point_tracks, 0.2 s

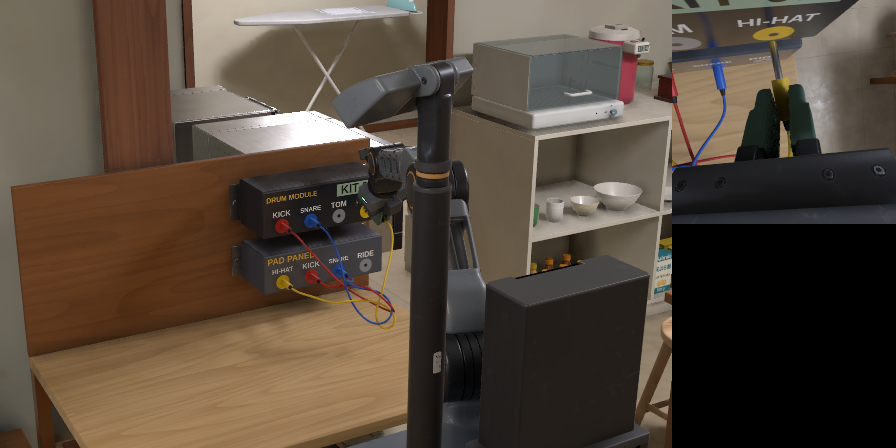R 95 -22 2326, -6 56 82, 84 -42 35, 12. Base. Camera 987, 0 -95 -33
0: (383.8, 180.0, 2.227)
1: (372.3, 215.9, 2.320)
2: (384.4, 209.7, 2.332)
base: (0.000, 0.000, 0.000)

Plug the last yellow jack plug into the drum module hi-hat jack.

0: (381.1, 178.9, 2.236)
1: (371.7, 213.3, 2.332)
2: (379.2, 209.5, 2.339)
